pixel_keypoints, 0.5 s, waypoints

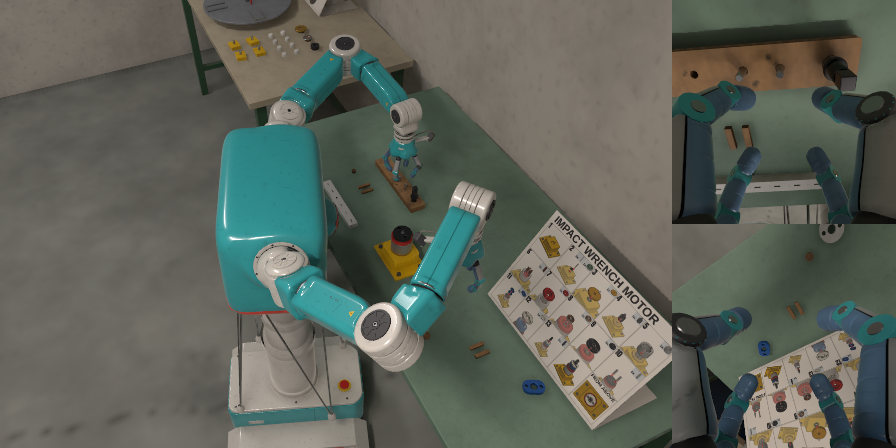R 253 108 1253, 2 68 73, 78 -46 41, 65, tips 0 -39 123, 39 0 123, 0 39 123, -39 0 123. L 198 -162 1815, 2 69 73, 90 30 -31, 57, tips 0 35 123, 35 0 123, 0 -35 123, -35 0 123. Base. Camera 1329, -2 -68 -73

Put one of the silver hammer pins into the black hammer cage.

R627518500606589501632561499t500500500i500500500m500500500r501500500 L565374534576423533550413533t500500500i499500500m500500500r500500500 B500500500
